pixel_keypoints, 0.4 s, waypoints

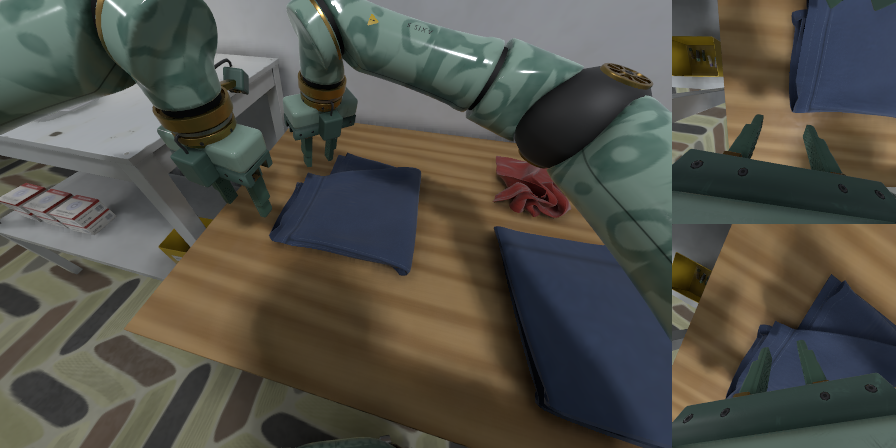R -35 -135 449, -10 49 87, 88 -37 31, 36. L -137 -35 341, 2 56 83, 91 33 -24, 56. Base. Head -5 50. Camera 1124, 0 -64 -77

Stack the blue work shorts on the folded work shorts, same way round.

R531282477499381481532377477 L431356428475482455426456446 B500500500 E500500
